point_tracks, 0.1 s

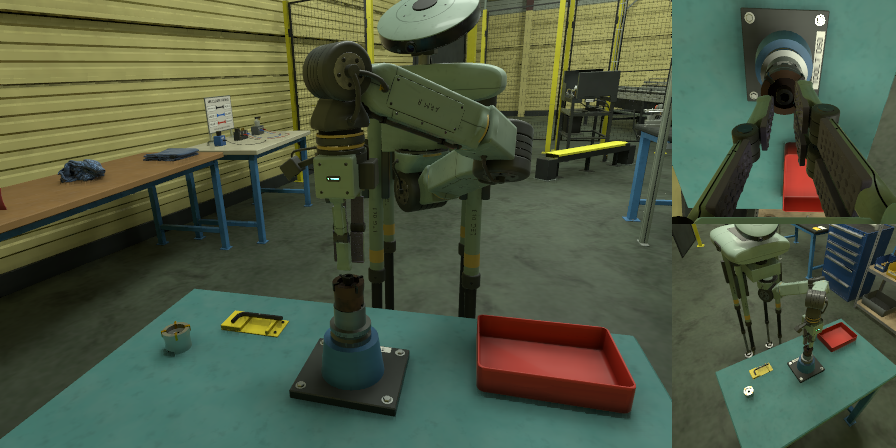R 15 42 612, 6 94 33, 27 -33 90, 17. Base. Camera 451, -5 -94 -32
0: (341.0, 170.0, 0.573)
1: (342.3, 257.7, 0.595)
2: (348.8, 247.5, 0.629)
base: (0.000, 0.000, 0.000)

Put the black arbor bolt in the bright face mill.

0: (340.5, 171.8, 0.573)
1: (342.1, 259.4, 0.595)
2: (348.5, 249.3, 0.629)
